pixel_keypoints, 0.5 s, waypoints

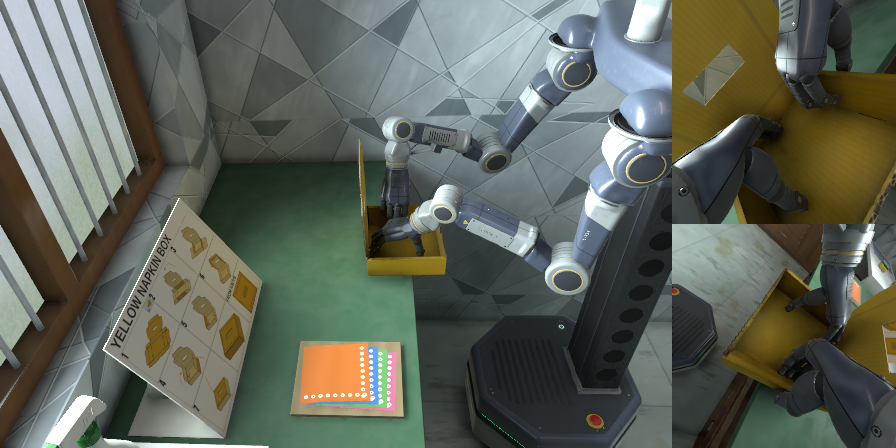R 182 -29 1470, 8 63 78, -10 78 -62, 20, tips 14 31 123, 21 64 125, 4 68 125, -12 66 122, -27 64 109. L 164 71 1375, 5 75 66, 89 27 -37, 96, tips 15 12 122, 21 -106 124, 4 -106 125, -12 -107 121, -28 -104 102. Base. Camera 1730, -6 -78 -62

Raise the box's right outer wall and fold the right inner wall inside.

R564431511563479498564486504t503520494i500487497m501493498r500495498l500499500 L563495508583555507544539507t501496501i500500501m500504502r500500500l500500500 B500500500
